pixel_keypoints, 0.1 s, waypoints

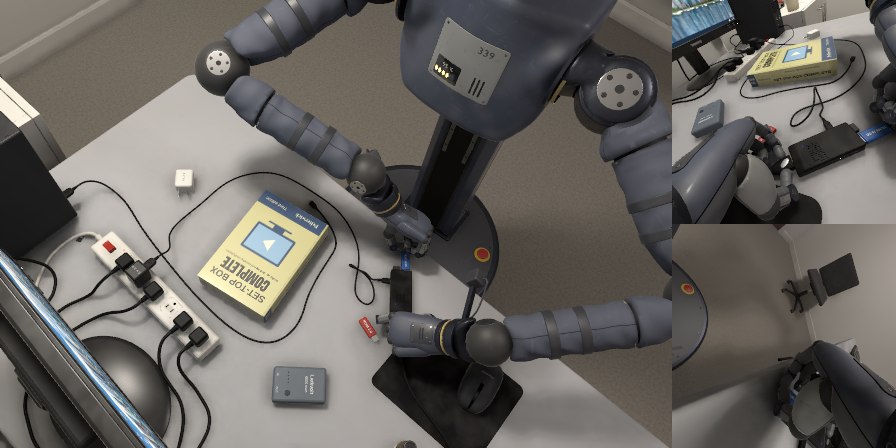R 141 59 1151, -8 77 63, 100 7 5, 0, tips 18 40 106, 19 51 108, 7 43 72, -10 40 65, -21 39 59. L 121 188 1080, -9 14 99, 99 11 8, 7, tips 18 -31 107, 18 -61 109, 7 -45 63, -10 -44 56, -22 -42 51. Base. Camera 1028, 7 -47 -88

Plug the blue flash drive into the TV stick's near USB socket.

R576475500561544500574545500t500502499i500497499m500500496r500500497l500500497 L577649502567646501557645502t502483490i503517490m500500500r500501501l501501501 B500500500
